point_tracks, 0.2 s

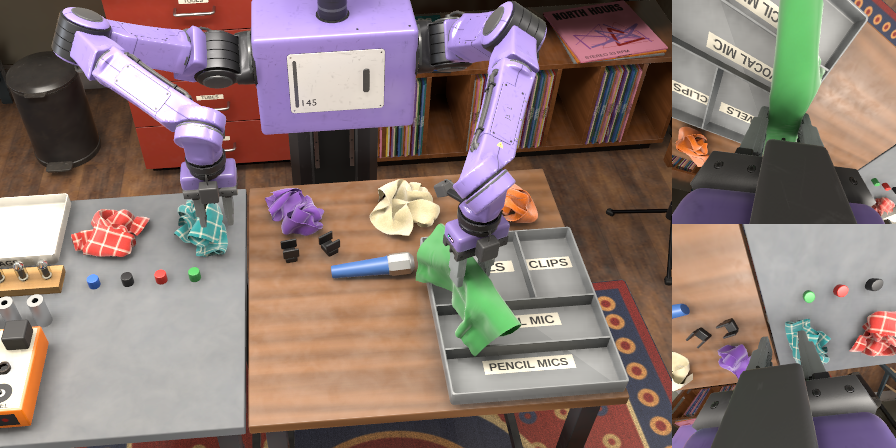R -222 -13 1467, 2 70 72, -100 8 -4, 39. L 231 83 1354, 2 69 72, -92 30 -26, 43. Base. Camera 1177, -2 -69 -72
0: (206.6, 168.0, 1.381)
1: (231.6, 214.7, 1.468)
2: (199.9, 217.2, 1.466)
10: (476.8, 223.0, 1.268)
11: (453.3, 277.1, 1.346)
12: (485.2, 265.7, 1.362)
base: (0.000, 0.000, 0.000)

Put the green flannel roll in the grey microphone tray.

0: (206.5, 167.9, 1.381)
1: (231.5, 214.7, 1.468)
2: (199.8, 217.1, 1.466)
10: (489.6, 222.7, 1.266)
11: (468.1, 279.0, 1.341)
12: (494.4, 263.5, 1.364)
